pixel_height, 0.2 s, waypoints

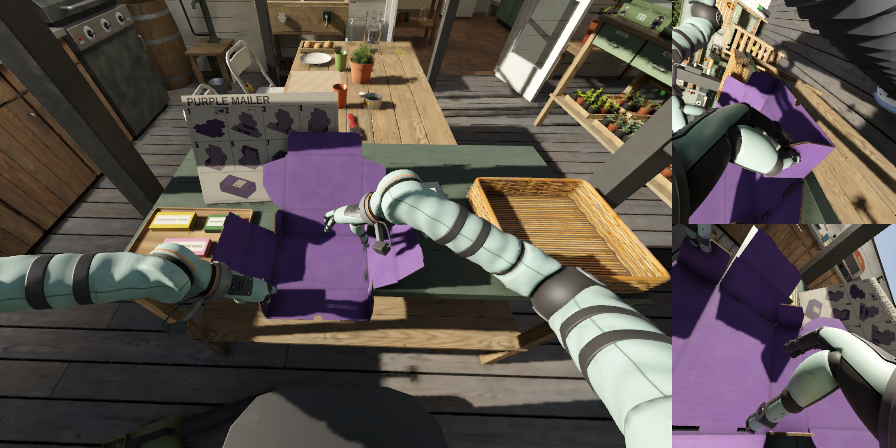R 24 475 350, 3 100 10, -89 -2 46, 81, tips 13 -11 103, 18 89 104, 3 90 105. L -155 518 216, 0 97 25, -100 0 -1, 0, tips 14 -32 104, 19 -41 105, 3 -42 105. Base. Head 0 45. Camera 578, 0 78 63, 100 0 0

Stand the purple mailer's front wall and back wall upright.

R340241091492514503500t500500500i500500500m500500500 L262297058500500500500t504473486i497514493m502514491 B500500500 E501500
